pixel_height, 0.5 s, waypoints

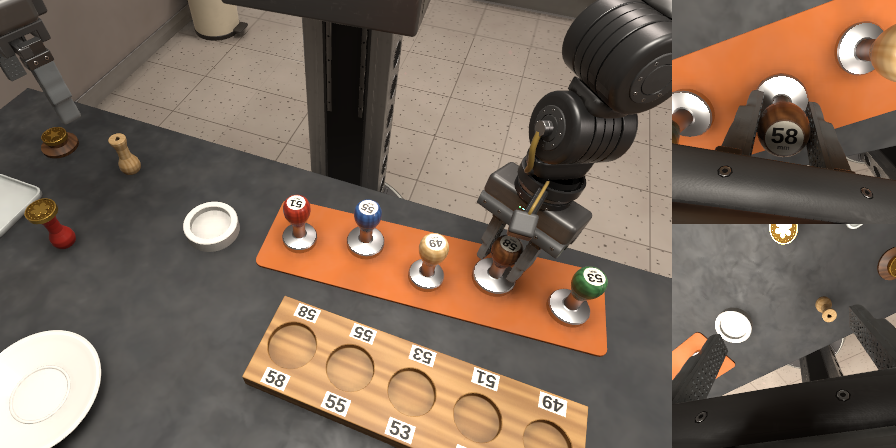R -341 335 448, 0 100 0, -76 0 65, 110. L 216 519 333, -13 98 -12, -67 0 75, 37. Camera 576, 0 80 60, 100 0 0

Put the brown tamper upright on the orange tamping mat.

R037087241500499499500 L499260056500500500532
